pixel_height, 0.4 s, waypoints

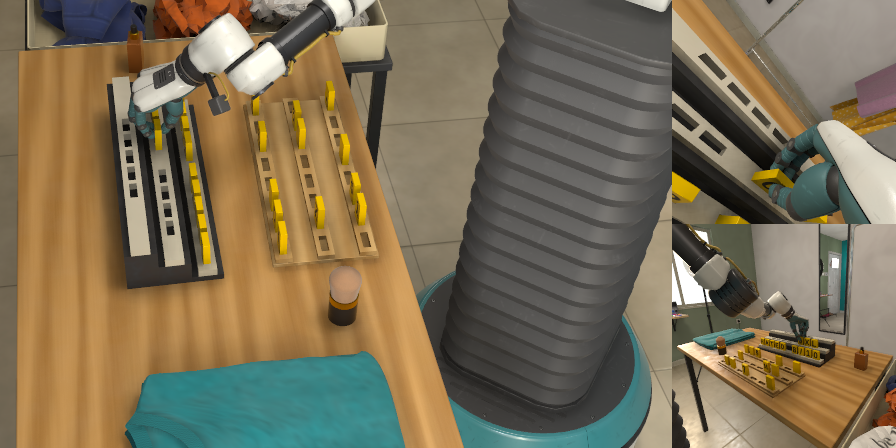R -224 1232 1427, -8 97 24, -98 -2 -21, 6, tips 15 35 124, 24 57 125, 7 56 126, -10 43 56, -22 42 51. Base. Camera 1322, 4 71 70, 100 -6 0

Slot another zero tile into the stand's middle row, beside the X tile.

R156127089500500500501t500498500i500502500m500502500r500500500l500500500 B500500500
